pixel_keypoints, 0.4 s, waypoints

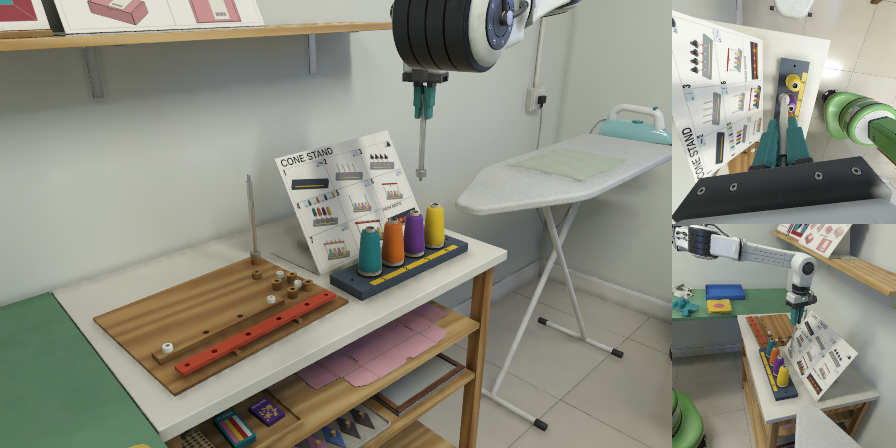R 207 -261 1251, 2 93 37, 86 18 -48, 14. Base. Camera 1396, -2 -93 -38

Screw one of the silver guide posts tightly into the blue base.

R615282524608358518617359528 B500500500
